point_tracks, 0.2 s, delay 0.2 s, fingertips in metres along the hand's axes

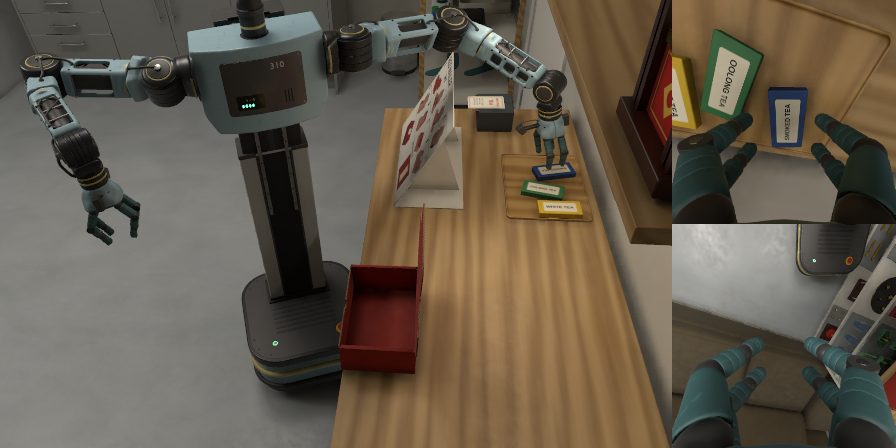R -492 17 1297, 18 78 60, 96 -27 6, 41, tips 18 -28 131, 19 29 131, -19 29 131, -19 -28 131. L 604 -194 1599, 25 72 65, -8 -65 75, 64, tips 19 40 131, 19 -40 131, -19 -39 131, -19 39 131. Base. Camera 1033, -8 -75 -66
0: (97.5, 187.3, 1.225)
1: (106.9, 233.9, 1.295)
2: (133.2, 226.6, 1.298)
3 thumb: (0.018, -0.028, 0.131)
4 index: (0.019, 0.029, 0.131)
5 middle: (-0.019, 0.029, 0.131)
6 ring: (-0.019, -0.028, 0.131)
10: (549.0, 118.7, 1.521)
11: (544.0, 146.1, 1.630)
12: (554.7, 162.8, 1.567)
13 thumb: (0.019, 0.040, 0.131)
14 index: (0.019, -0.040, 0.131)
15 middle: (-0.019, -0.039, 0.131)
16 ring: (-0.019, 0.039, 0.131)
base: (0.000, 0.000, 0.000)

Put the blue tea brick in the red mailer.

0: (97.5, 187.3, 1.225)
1: (107.0, 233.8, 1.295)
2: (133.2, 226.6, 1.298)
6 ring: (-0.019, -0.029, 0.131)
10: (548.5, 131.1, 1.553)
11: (543.4, 157.2, 1.662)
12: (554.2, 174.0, 1.599)
